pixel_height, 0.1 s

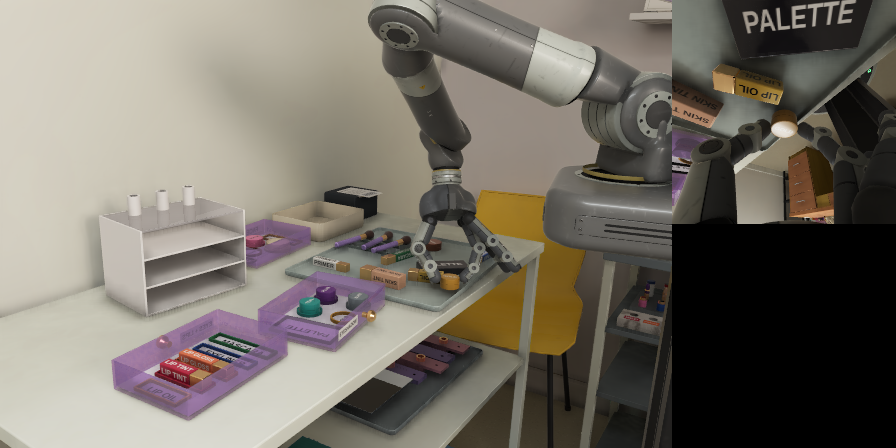R 233 417 1168, 3 94 -34, 100 -4 -2, 34, tips 0 -30 176, 30 121 160, 0 28 178, -30 122 160. Base. Camera 460, 0 26 96, 100 -1 0

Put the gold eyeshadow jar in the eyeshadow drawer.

R442262067500486498485t500504499i500492506m500494498r500492506 B500500500
